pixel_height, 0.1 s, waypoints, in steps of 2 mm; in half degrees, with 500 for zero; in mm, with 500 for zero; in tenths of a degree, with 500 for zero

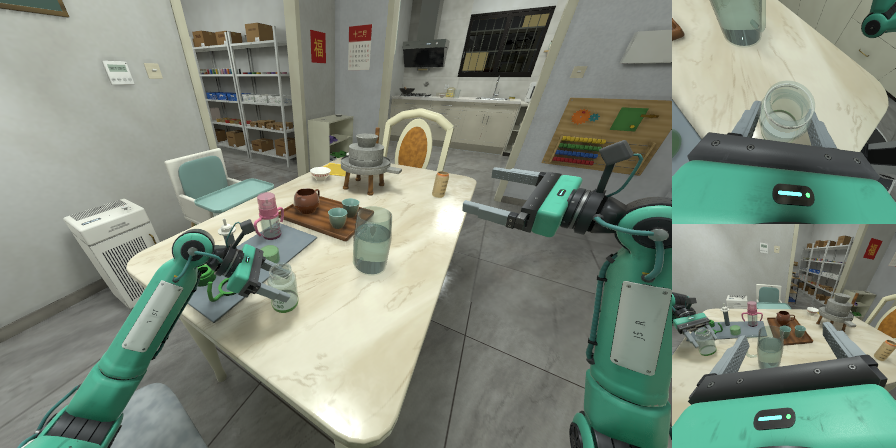R 284 184 428, -66 7 75, 70 -30 64, 110. L -123 423 418, 78 61 11, 14 -1 -99, 65. Base. Camera 1263, 0 52 85, 100 0 0

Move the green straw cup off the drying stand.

R484189540 L284289411500500500490 B500500500
